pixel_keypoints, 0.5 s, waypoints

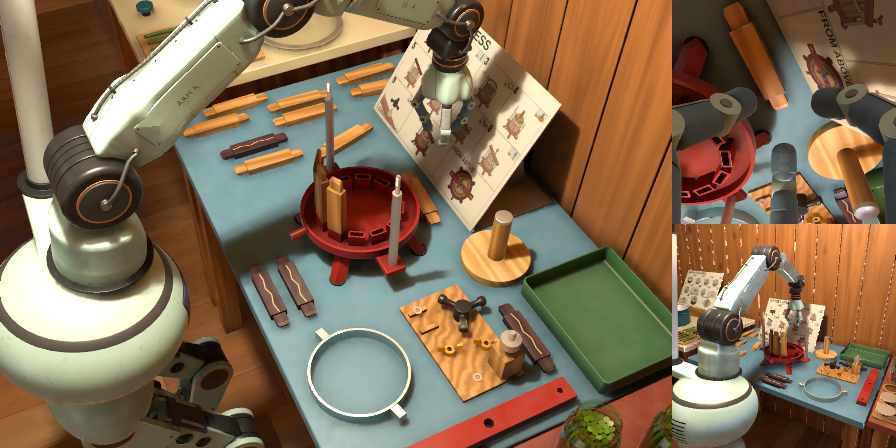R 199 -177 1476, 2 68 73, 84 39 -38, 39, tips 0 -28 147, 24 14 147, -24 14 146. Base. Camera 1136, -1 -68 -73

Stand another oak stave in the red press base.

R518292587512351585523375579t500500500i500500500m500500500 B500500500
